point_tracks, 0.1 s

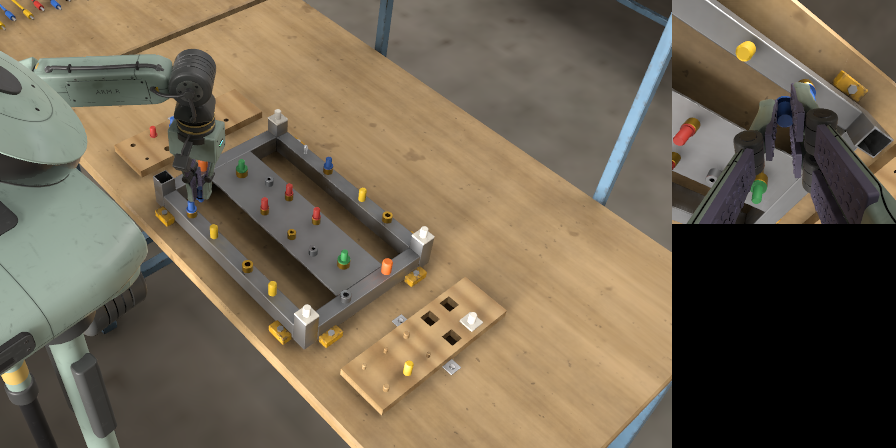R -244 -65 1439, -7 67 74, -97 -22 10, 9. Base. Camera 1146, 6 -68 -73
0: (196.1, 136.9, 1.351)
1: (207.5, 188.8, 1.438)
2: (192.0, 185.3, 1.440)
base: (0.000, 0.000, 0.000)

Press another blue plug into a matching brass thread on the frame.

0: (213.4, 154.1, 1.324)
1: (221.9, 205.7, 1.410)
2: (210.8, 203.3, 1.412)
